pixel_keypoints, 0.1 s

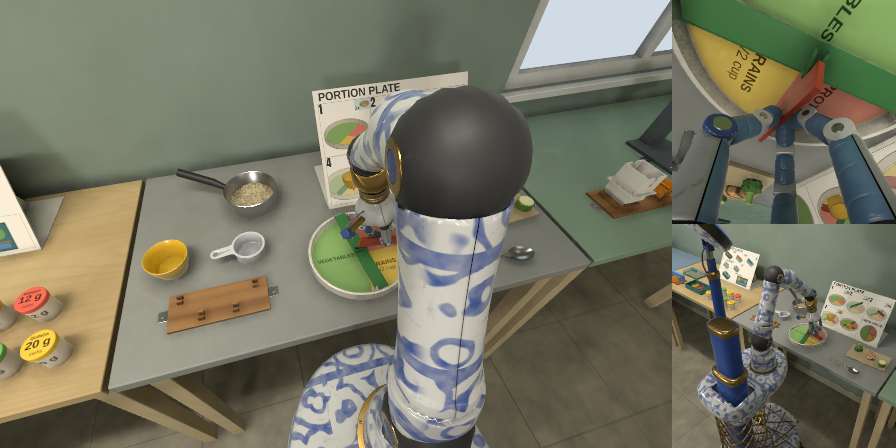R 106 28 739, 20 59 78, -28 -73 62, 0, tips 0 -10 146, 4 5 145, -6 5 145. Base. Head -15 49. Camera 633, 0 -65 -76

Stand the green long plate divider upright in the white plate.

R538471508546528500540510515t500520487i477485480m523485481 B500500500
